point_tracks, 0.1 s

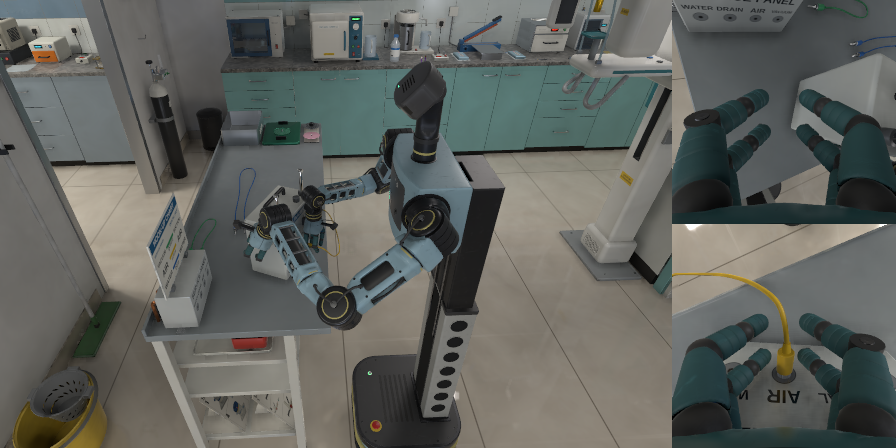R -83 82 1588, -1 80 61, -30 57 -76, 26, tips 18 -21 131, 19 21 131, -19 21 131, -19 -20 131. L -252 72 1276, -42 41 81, 15 -85 50, 25, tips 19 21 131, 19 -21 131, -19 -21 131, -19 20 132. Base. Camera 1928, -1 -80 -60
0: (312.8, 219.2, 1.515)
1: (315.4, 240.8, 1.605)
2: (311.4, 248.1, 1.570)
3: (0.018, -0.021, 0.131)
4: (0.019, 0.021, 0.131)
5: (-0.019, 0.021, 0.131)
6: (-0.019, -0.020, 0.131)
10: (263.9, 231.3, 1.179)
11: (254.8, 240.1, 1.287)
12: (251.1, 253.0, 1.265)
13: (0.019, 0.021, 0.131)
14: (0.019, -0.021, 0.131)
15: (-0.019, -0.021, 0.131)
16: (-0.019, 0.020, 0.132)
base: (0.000, 0.000, 0.000)

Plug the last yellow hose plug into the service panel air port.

0: (313.5, 218.3, 1.511)
1: (316.1, 239.9, 1.601)
2: (312.1, 247.2, 1.566)
6: (-0.019, -0.021, 0.131)
10: (264.0, 231.4, 1.178)
11: (254.9, 240.1, 1.287)
12: (251.2, 253.0, 1.265)
